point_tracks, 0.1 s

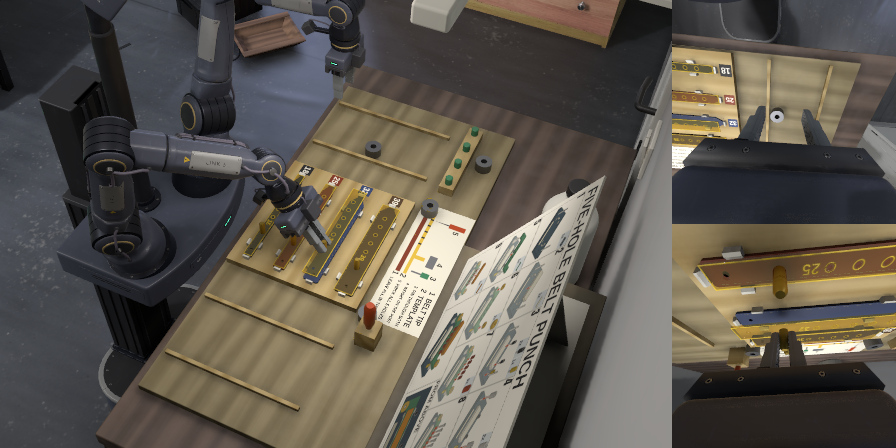R -29 43 1844, 51 72 48, 42 -69 59, 12. L 19 -323 2006, -1 64 76, 43 -69 58, 52. Base. Camera 1524, 1 -64 -77
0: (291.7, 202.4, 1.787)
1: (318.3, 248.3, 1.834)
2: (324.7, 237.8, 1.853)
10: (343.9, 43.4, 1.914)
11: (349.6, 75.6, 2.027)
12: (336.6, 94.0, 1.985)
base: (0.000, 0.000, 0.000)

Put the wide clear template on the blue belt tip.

0: (291.9, 202.4, 1.787)
1: (318.9, 247.8, 1.835)
2: (324.7, 238.3, 1.852)
10: (344.0, 43.5, 1.914)
11: (349.7, 75.7, 2.027)
12: (336.7, 94.1, 1.985)
